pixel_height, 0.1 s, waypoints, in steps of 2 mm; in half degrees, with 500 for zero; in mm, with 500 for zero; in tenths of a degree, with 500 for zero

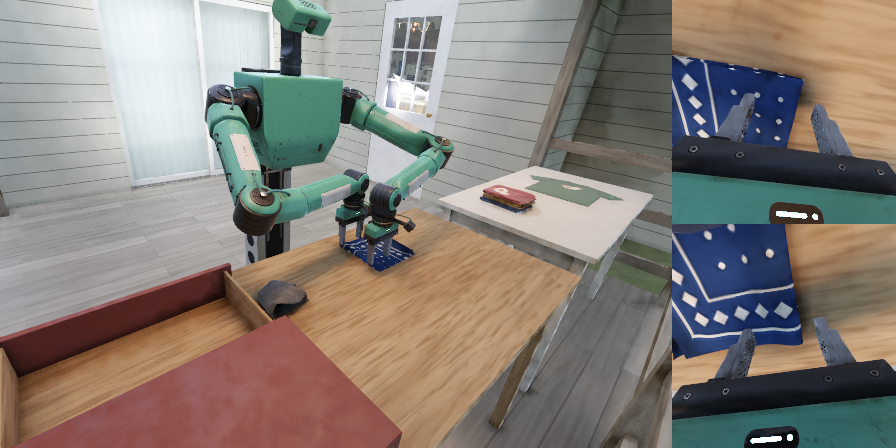R 89 543 1011, 2 100 3, -77 4 -64, 67. L 176 549 910, 3 100 3, -76 4 -65, 64. Base. Camera 1391, 3 44 90, 100 -7 0

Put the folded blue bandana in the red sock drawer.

R349239419500500500500 L377257417500500500500 B500500499
